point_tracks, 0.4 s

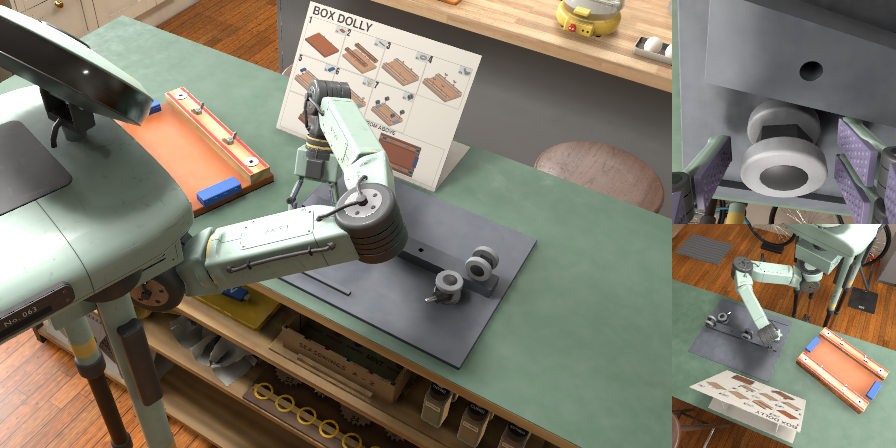R -48 -4 1405, -14 94 30, 96 20 -18, 70. Base. Camera 1894, 2 -72 -69
0: (318.8, 162.4, 1.369)
1: (289.5, 216.5, 1.413)
2: (332.6, 225.3, 1.397)
base: (0.000, 0.000, 0.000)

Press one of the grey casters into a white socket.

0: (318.9, 162.3, 1.368)
1: (297.9, 218.0, 1.410)
2: (324.1, 223.4, 1.400)
